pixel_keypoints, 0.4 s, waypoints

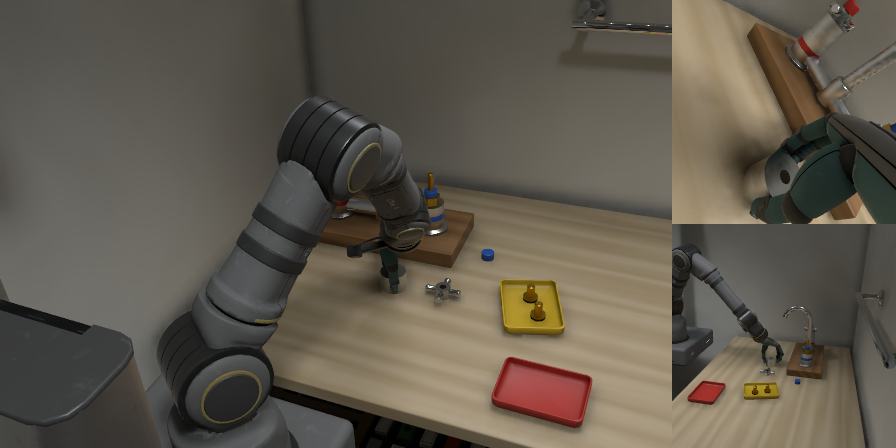R 93 85 1224, 9 84 54, -7 -54 84, 39, tips 13 12 105, 18 63 106, 4 64 105. Base. Camera 763, -8 -84 -54

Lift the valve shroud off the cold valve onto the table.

R551477496557587492551549501t500492500i500511500m500510500 B500500500
